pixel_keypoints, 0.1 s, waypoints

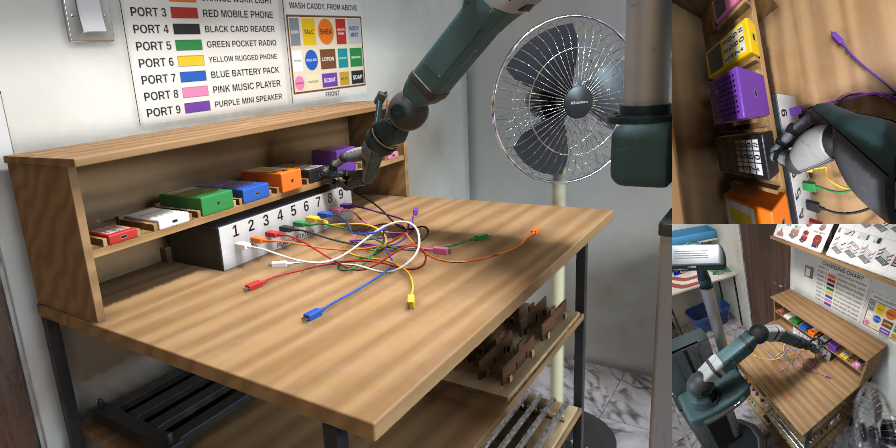R -16 -106 1262, -93 18 32, 35 70 62, 0, tips 18 41 123, 23 48 124, 10 57 126. Base. Camera 1117, -8 -96 -25

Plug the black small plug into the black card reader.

R545405500490418500493428500t499519492i498494497m496486493 B501500500
